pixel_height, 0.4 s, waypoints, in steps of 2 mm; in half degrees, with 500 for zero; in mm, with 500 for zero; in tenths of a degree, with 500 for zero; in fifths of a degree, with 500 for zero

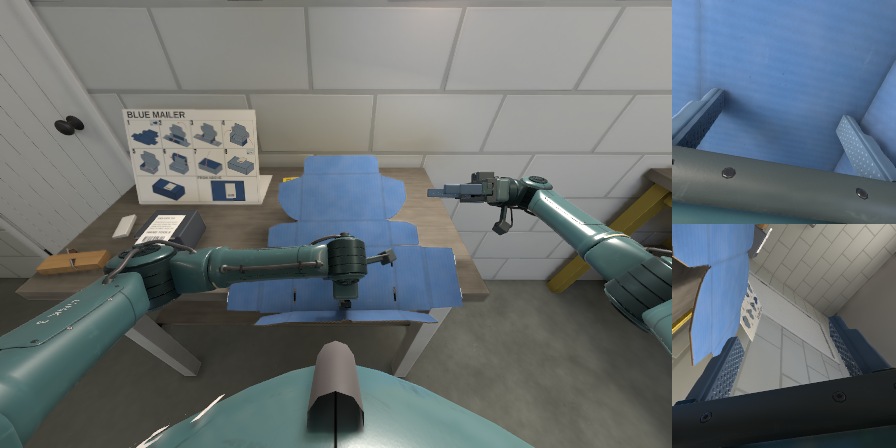R 242 319 455, -100 -1 2, -1 -64 -76, 83. L 19 481 331, 1 89 46, 2 46 -89, 110. Base. Head 0 43. Camera 1351, 0 68 73, 100 0 0

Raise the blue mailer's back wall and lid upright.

R440190515500500500500 L342278436534499501501 B500500500 E500500
